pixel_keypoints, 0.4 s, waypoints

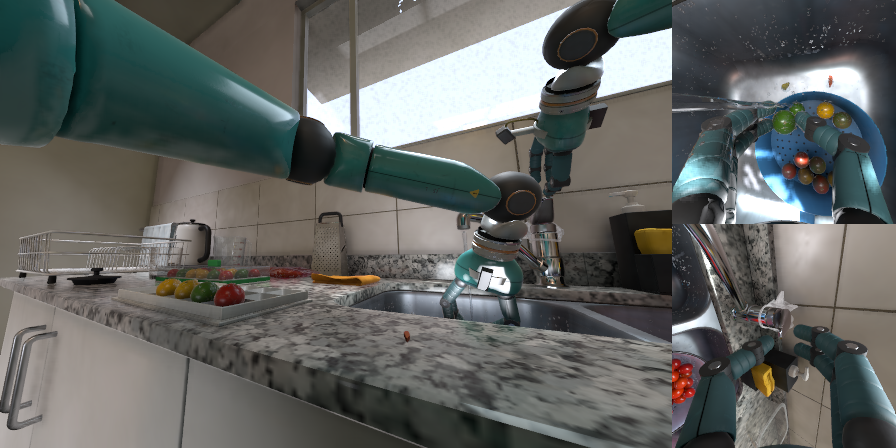R 401 -80 426, 40 67 62, 28 -74 61, 21, tips 0 -20 145, 12 19 147, -12 19 147. L 239 183 396, -2 94 33, 79 22 -58, 21, tips 0 21 145, 12 -17 146, -12 -19 147. Base. Head 29 -9. Camera 228, 0 -99 15

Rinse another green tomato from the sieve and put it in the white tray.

R722346501711448495705425504t500500500i500500500m500500500 L617513408611620426594610407t500496499i500501500m500505498 B500500500
